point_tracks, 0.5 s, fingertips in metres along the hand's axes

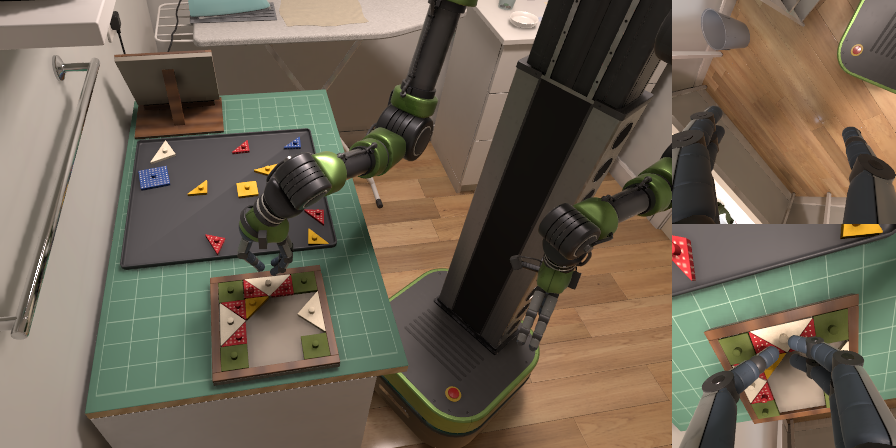R -136 82 998, -5 69 73, 100 0 6, 10, tips 0 -14 145, 12 13 146, -12 13 146. L 400 201 1002, -16 92 37, 53 -23 82, 126, tips 0 75 145, 12 -74 147, -12 -74 147. Base. Camera 870, 5 -68 -73
0: (263.0, 222.5, 0.911)
1: (258.9, 264.1, 0.997)
2: (274.1, 264.1, 0.999)
3 thumb: (0.000, -0.014, 0.145)
4 index: (0.012, 0.013, 0.146)
5 middle: (-0.012, 0.013, 0.146)
10: (555.0, 270.8, 0.958)
11: (542.5, 310.2, 1.062)
12: (527.5, 339.2, 0.942)
13 thumb: (0.000, 0.075, 0.145)
14 index: (0.012, -0.074, 0.147)
15 middle: (-0.012, -0.074, 0.147)
base: (0.000, 0.000, 0.000)

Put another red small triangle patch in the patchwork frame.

0: (301.0, 177.1, 1.019)
1: (296.0, 214.7, 1.113)
2: (306.6, 221.0, 1.101)
10: (554.9, 270.6, 0.958)
11: (542.5, 310.0, 1.062)
12: (527.5, 339.0, 0.942)
